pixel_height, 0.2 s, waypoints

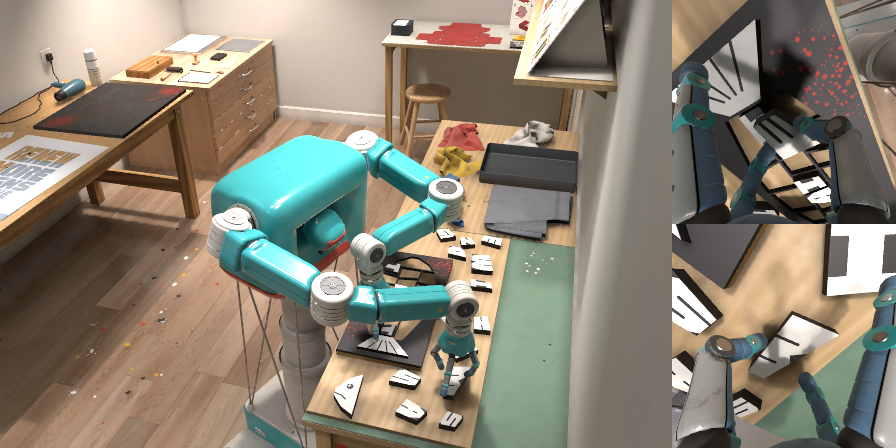R 240 1150 1130, -1 100 -1, 91 1 -41, 48, tips 0 -31 124, 96 0 108, 0 30 124, -94 0 111. L 65 1136 1320, 11 99 -1, -99 11 9, 29, tips 0 21 123, 87 0 116, 0 -21 123, -87 0 116. Base. Camera 1212, -2 54 84, 100 4 0

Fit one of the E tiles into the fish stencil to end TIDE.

R453368062t500500500i501500500m500499500r498500498 L372316072500500500486t500497498i501500499m500506497r499500499 B500500500
